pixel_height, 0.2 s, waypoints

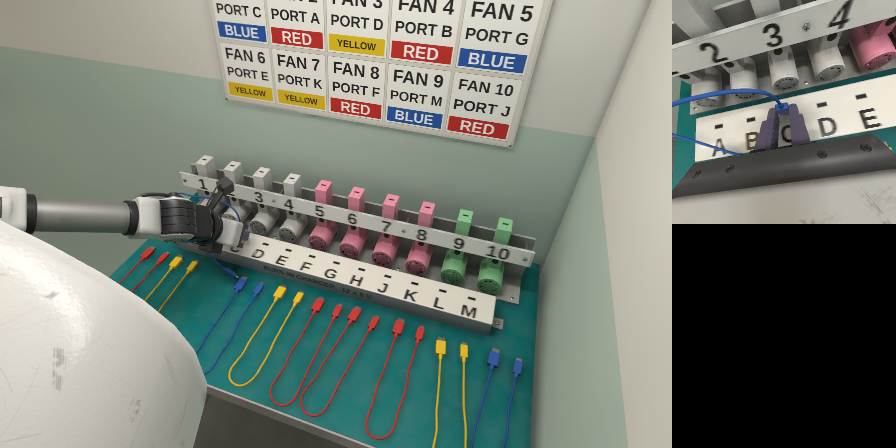R -215 632 711, 26 72 65, 93 -1 -37, 16. Base. Camera 691, -1 65 76, 100 1 0

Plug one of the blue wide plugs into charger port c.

R240236048499500500484 B500500500
